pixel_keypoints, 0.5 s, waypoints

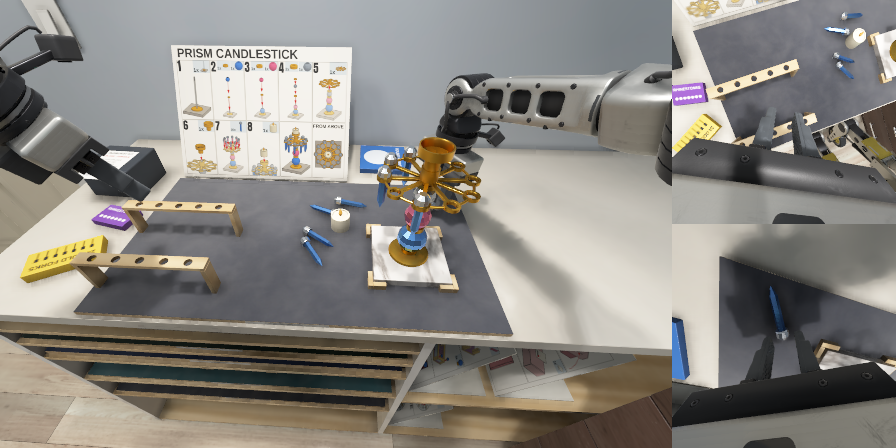R 207 -53 586, -4 73 68, 45 62 -64, 30. L -275 -50 370, 24 41 88, 82 40 -41, 24. Base. Head 3 44. Camera 411, 0 -72 -69

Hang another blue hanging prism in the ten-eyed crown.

R610396527585461523601481524 L184344501 B500500500
